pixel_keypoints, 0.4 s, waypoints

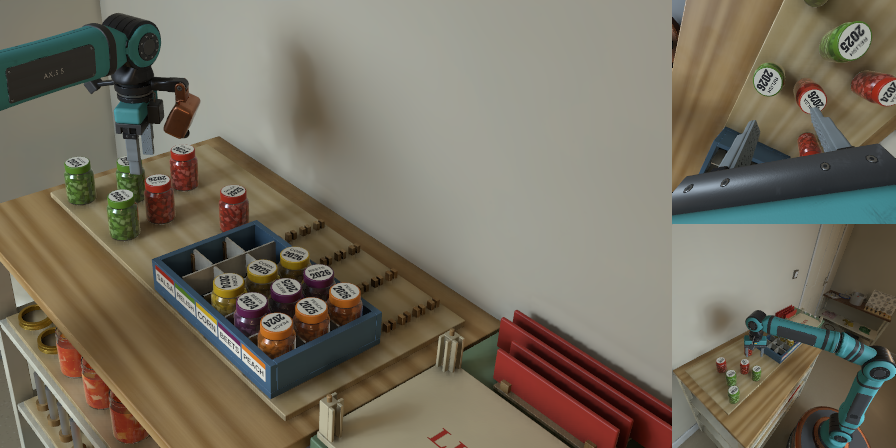R -357 -122 1648, -2 85 52, 10 -52 85, 68. Camera 946, 3 -85 -53

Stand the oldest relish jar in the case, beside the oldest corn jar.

R236294563237393563252364560
